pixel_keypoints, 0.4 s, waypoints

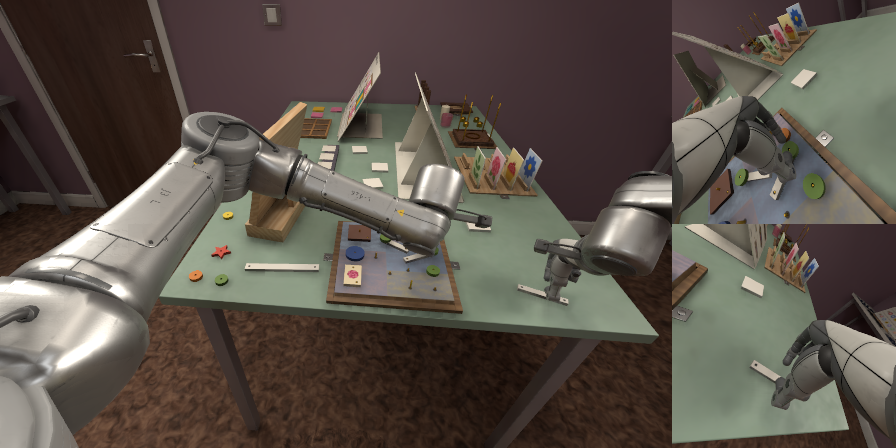R 430 125 645, 0 79 61, 45 -54 71, 11, tips 17 31 122, 18 71 123, 7 47 80, -11 43 71. L 218 51 724, 0 80 61, -35 57 -75, 6, tips 17 -34 122, 18 -67 123, 7 -47 80, -11 -43 72. Base. Head 23 37. Camera 526, 0 -79 -61

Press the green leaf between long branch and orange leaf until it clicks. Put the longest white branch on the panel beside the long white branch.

R732536520707608518706593517t500500500i500499500m500500499r500500499 L604467501593537505594529498t501495500i501505500m500500500r500500500 B500500500 E500500
